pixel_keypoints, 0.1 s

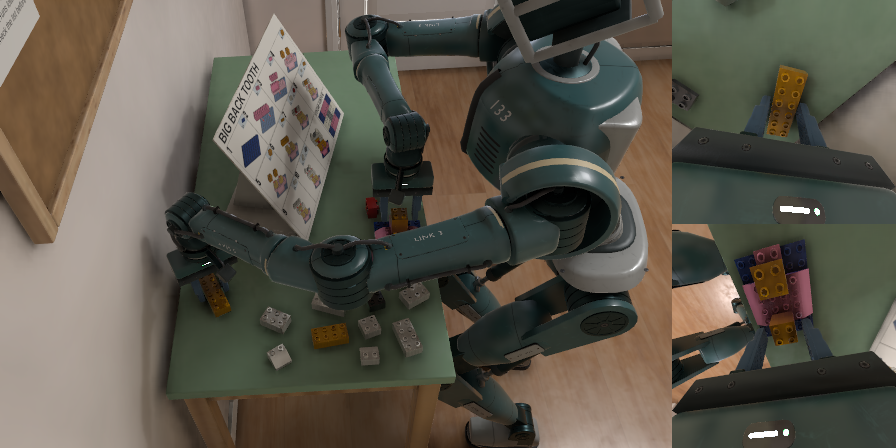R 126 -20 1214, 3 66 75, -100 4 0, 49. L -235 124 1164, 3 66 75, -88 38 -30, 37. Base. Camera 1694, -3 -65 -76

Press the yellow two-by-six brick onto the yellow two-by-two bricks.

R565418499581482500544485500 L364537501367603503386589499 B500500500
